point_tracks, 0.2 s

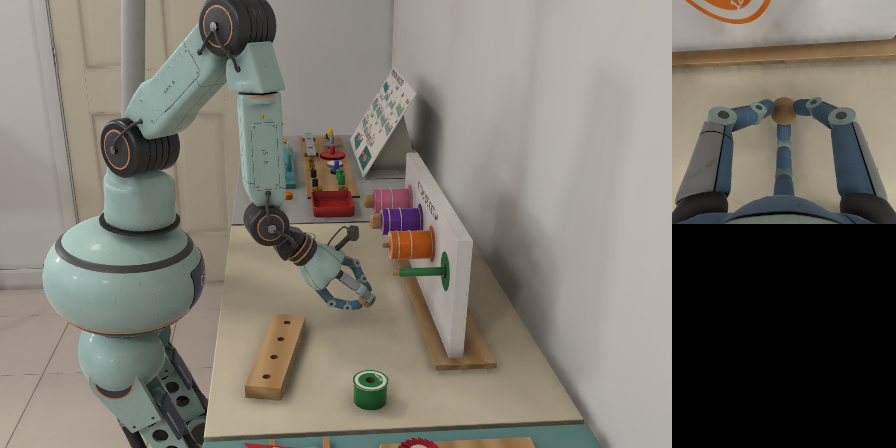R 52 142 1427, 71 58 40, -25 74 -62, 23, tips 0 -21 146, 18 10 146, -16 9 146. Base. Camera 729, 1 -92 -38
0: (317.4, 261.5, 1.379)
1: (364.3, 286.9, 1.441)
2: (359.2, 304.7, 1.414)
3: (0.000, -0.021, 0.146)
4: (0.018, 0.010, 0.146)
5: (-0.016, 0.009, 0.146)
base: (0.000, 0.000, 0.000)

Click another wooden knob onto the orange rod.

0: (317.2, 261.8, 1.380)
1: (363.4, 289.8, 1.437)
2: (360.1, 301.6, 1.419)
3: (0.000, -0.006, 0.139)
4: (0.000, 0.000, 0.136)
5: (0.002, -0.001, 0.136)
